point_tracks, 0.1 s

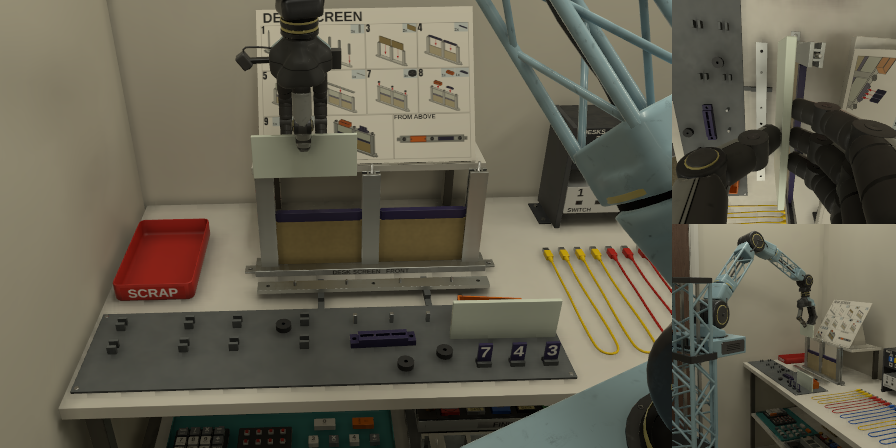R -56 -153 1131, 0 81 59, -4 -58 81, 3, tips 0 -14 175, 30 13 178, 0 13 178, -30 13 177. Base. Camera 761, -1 -86 -52
0: (300.1, 67.6, 1.061)
1: (302.6, 137.2, 1.122)
2: (302.6, 130.7, 1.141)
3: (0.000, -0.014, 0.175)
4: (0.030, 0.013, 0.178)
5: (0.000, 0.013, 0.178)
6: (-0.030, 0.013, 0.177)
base: (0.000, 0.000, 0.000)

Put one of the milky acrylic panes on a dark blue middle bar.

0: (309.4, 52.6, 1.080)
1: (311.4, 121.4, 1.143)
2: (311.3, 116.1, 1.159)
3: (0.000, -0.004, 0.171)
4: (0.030, 0.008, 0.176)
5: (0.000, 0.008, 0.176)
6: (-0.030, 0.008, 0.176)
